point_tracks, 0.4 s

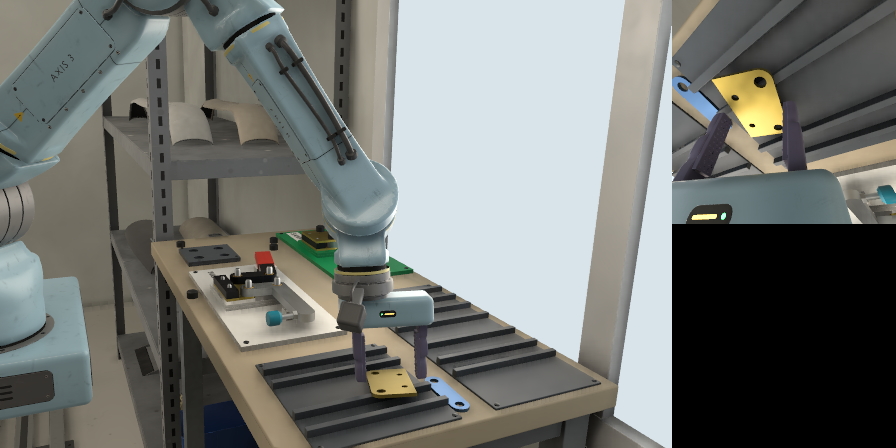R 35 169 710, 4 100 9, -100 5 -5, 58. Base. Camera 352, 3 -97 -24
0: (360.8, 266.2, 0.700)
1: (398.3, 366.8, 0.712)
2: (331.4, 370.7, 0.709)
base: (0.000, 0.000, 0.000)

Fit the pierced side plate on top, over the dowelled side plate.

0: (360.8, 271.7, 0.700)
1: (398.3, 372.2, 0.713)
2: (331.5, 376.2, 0.709)
